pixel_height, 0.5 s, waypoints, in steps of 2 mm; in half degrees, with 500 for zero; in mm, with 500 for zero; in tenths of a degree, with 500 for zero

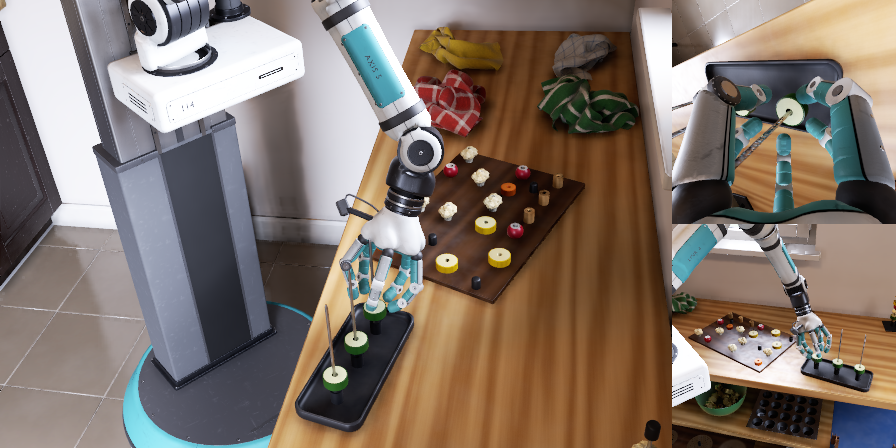R -12 892 1014, -34 88 -32, 92 38 5, 51, tips 0 -34 147, 32 -10 146, 20 27 146, -20 27 146, -32 -11 147. Base. Camera 1797, -5 59 81, 100 8 0

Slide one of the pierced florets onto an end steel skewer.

R370239510518500481499t500501499i500500500m499499500r501499501l501501500 B500500500
